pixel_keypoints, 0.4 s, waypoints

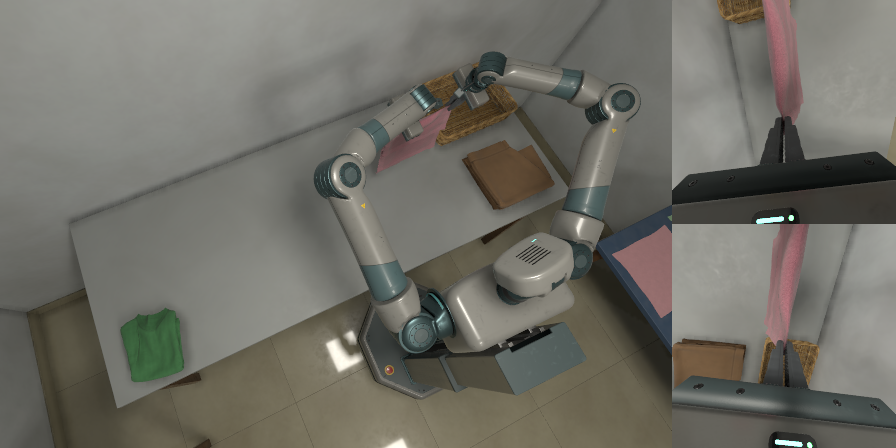R 399 -413 1342, -15 10 98, -46 -89 2, 4. L 187 -305 1298, -15 10 98, 46 89 -2, 4. Base. Camera 1519, 3 -33 -94

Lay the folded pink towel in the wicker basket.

R629299500614325500612319500 L566344500556366500554361500 B534382488
